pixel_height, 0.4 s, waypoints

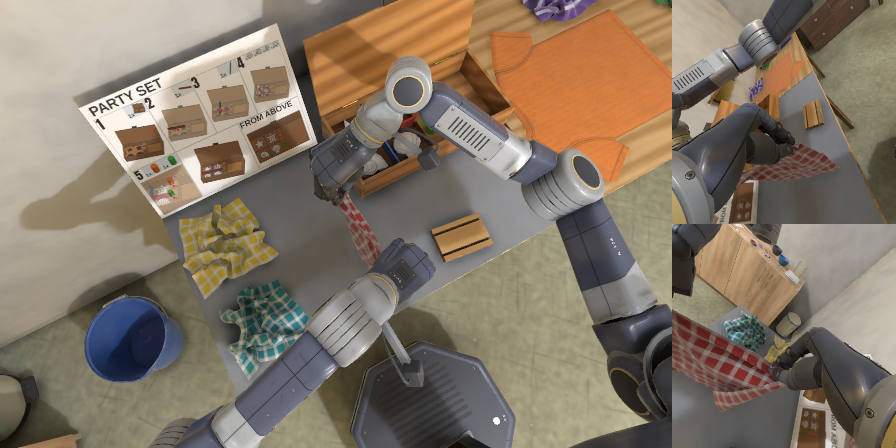R -12 694 287, -11 99 -9, -82 -14 -55, 0, tips 18 38 126, 25 50 126, 8 48 126, -10 43 56, -22 42 51. L 104 694 141, 2 98 20, -78 14 -62, 0, tips 15 -41 125, 24 -51 126, 7 -50 127, -10 -43 56, -22 -42 51. Base. Camera 946, -1 95 32, 100 1 0

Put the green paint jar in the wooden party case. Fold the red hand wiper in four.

R333192252501502500500t498520493i497491496m498492496r500500500l501499501 L404276252t502482494i497510497m498509495r500500500l500500500 B500500500
